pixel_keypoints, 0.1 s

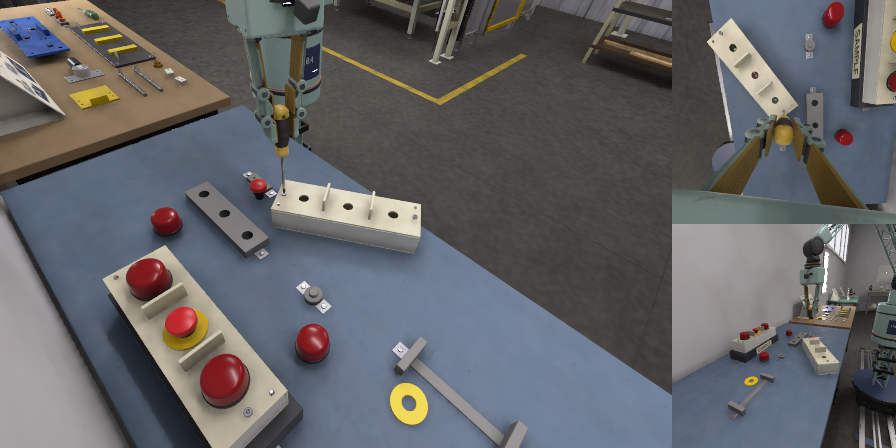R -100 -182 608, -7 67 73, -83 36 -42, 31. Base. Camera 569, 8 -67 -74

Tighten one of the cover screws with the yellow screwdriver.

R442247501453343503438356499 B500500500
